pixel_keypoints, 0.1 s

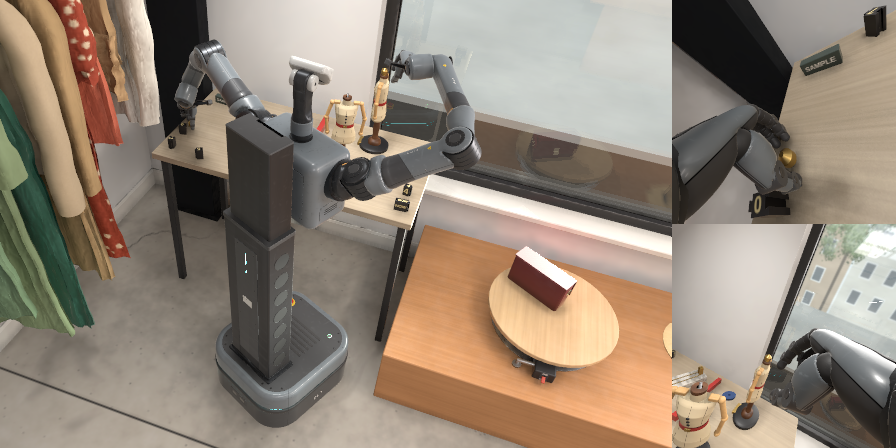R 200 -503 1967, -31 33 89, 25 -88 41, 18, tips 16 23 123, 26 70 125, 6 44 75, -13 40 67. L -604 -429 2455, -9 71 70, 27 69 -67, 50, tips 17 -12 124, 26 -79 125, 6 -78 125, -13 -40 67. Base. Camera 1428, 8 -73 -68

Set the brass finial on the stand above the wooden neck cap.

R573244500557283499559267501t500500500i499499500m500500500r500500500 L353309500357352502355341499t500496500i500505500m500505500r500500500 B500500500
